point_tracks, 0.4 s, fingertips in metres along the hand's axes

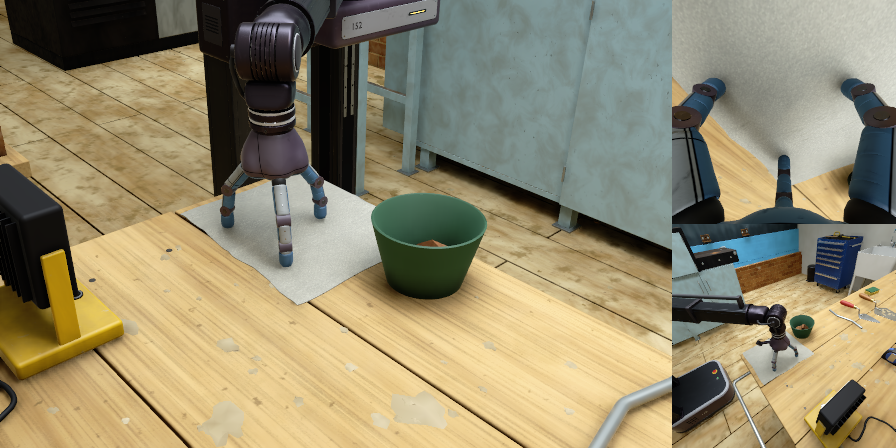R -79 5 1027, 1 87 50, 95 15 -28, 134, tips 0 -76 146, 64 37 147, -65 38 147. Camera 1369, 1 -87 -49
0: (272.8, 146.5, 0.967)
1: (226.4, 218.1, 1.049)
2: (330.2, 235.4, 1.005)
3 thumb: (0.000, -0.076, 0.146)
4 index: (0.064, 0.037, 0.147)
5 middle: (-0.065, 0.038, 0.147)

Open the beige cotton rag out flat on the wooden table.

0: (238.0, 158.1, 0.937)
1: (194.1, 230.9, 1.019)
2: (299.0, 248.7, 0.976)
3 thumb: (0.000, -0.075, 0.147)
5 middle: (-0.064, 0.037, 0.147)
